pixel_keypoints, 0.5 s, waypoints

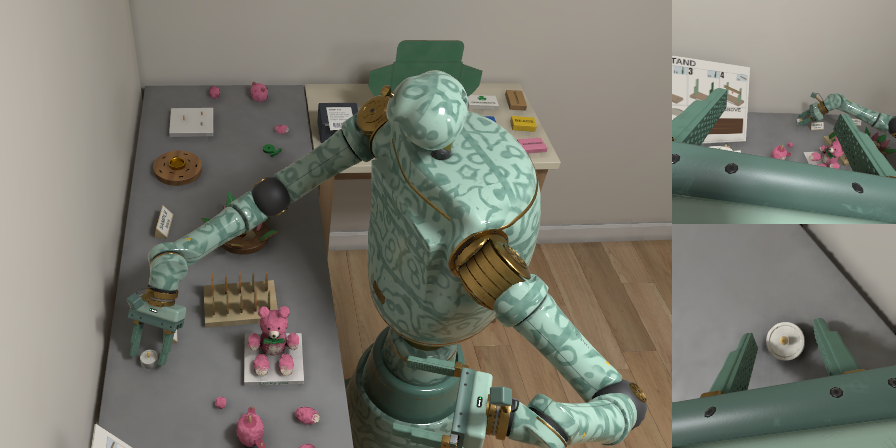R -410 286 1598, -23 96 12, -95 -25 19, 58. L 110 262 1116, -97 -17 19, 25 -70 67, 110. Base. Camera 1363, 7 -72 -69

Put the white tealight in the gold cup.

R324615500322697502303688498 L649779500 B500500500
